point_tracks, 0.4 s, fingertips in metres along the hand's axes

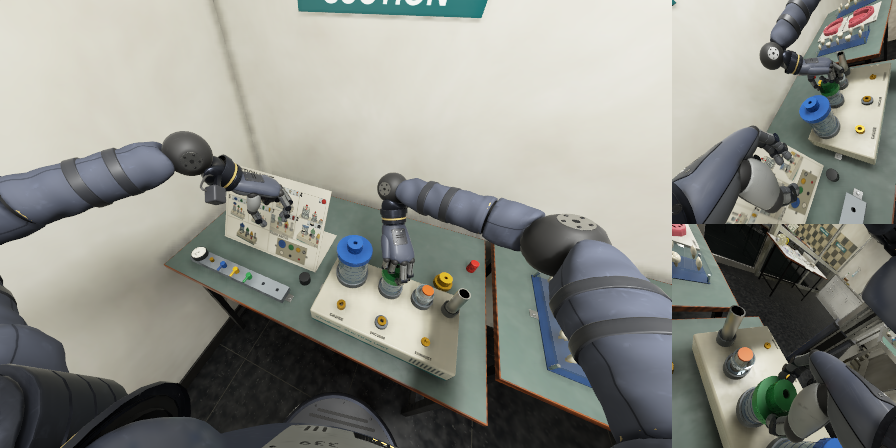R 166 120 612, 0 69 73, 15 72 -68, 51, tips 15 14 124, 24 80 125, 6 80 125, -10 40 66, -21 39 60. L -155 -13 551, 0 69 73, -88 35 -33, 34, tips 15 -22 125, 24 -71 125, 7 -71 126, -10 -41 65, -21 -39 60. Base. Camera 1473, 0 -68 -73
0: (406.0, 239.1, 0.525)
1: (391.7, 256.4, 0.636)
2: (400.3, 278.7, 0.587)
3 thumb: (0.015, 0.014, 0.124)
4 index: (0.024, 0.080, 0.125)
5 middle: (0.006, 0.080, 0.125)
6 ring: (-0.010, 0.040, 0.066)
7 little: (-0.021, 0.039, 0.060)
10: (260.5, 176.9, 0.464)
11: (261.5, 221.4, 0.543)
12: (282.6, 214.0, 0.560)
13 thumb: (0.015, -0.022, 0.125)
14 index: (0.024, -0.071, 0.125)
15 middle: (0.007, -0.071, 0.126)
16 ring: (-0.010, -0.041, 0.065)
17 little: (-0.021, -0.039, 0.060)
base: (0.000, 0.000, 0.000)

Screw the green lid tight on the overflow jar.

0: (405.6, 239.4, 0.524)
1: (392.0, 258.3, 0.631)
2: (399.0, 276.4, 0.592)
3 thumb: (0.015, 0.021, 0.124)
4 index: (0.024, 0.072, 0.125)
5 middle: (0.006, 0.072, 0.125)
7 little: (-0.022, 0.040, 0.059)
10: (260.3, 176.9, 0.464)
11: (261.4, 221.4, 0.542)
12: (282.4, 214.0, 0.560)
16 ring: (-0.010, -0.040, 0.065)
